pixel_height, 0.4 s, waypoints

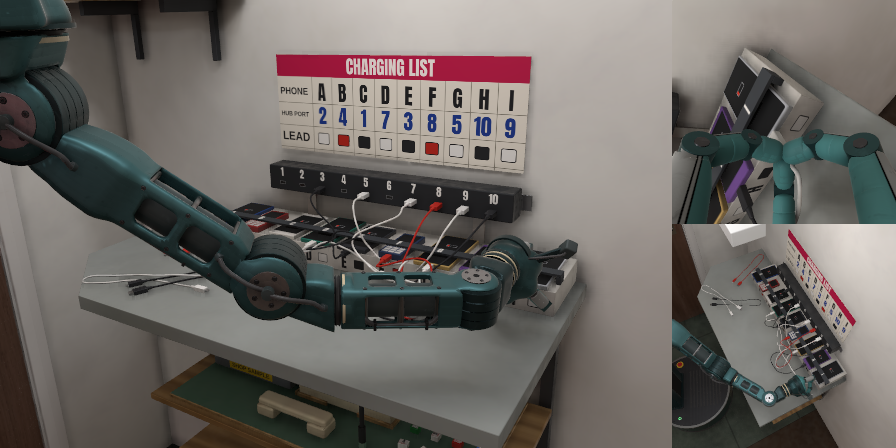R 292 437 917, 44 58 68, -32 81 -49, 0, tips 0 -9 135, 6 4 134, -7 4 134. Base. Camera 491, -1 33 95, 100 3 0

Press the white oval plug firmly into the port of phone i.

R523288052499500500512t500492502i508505502m493504502 B500500501
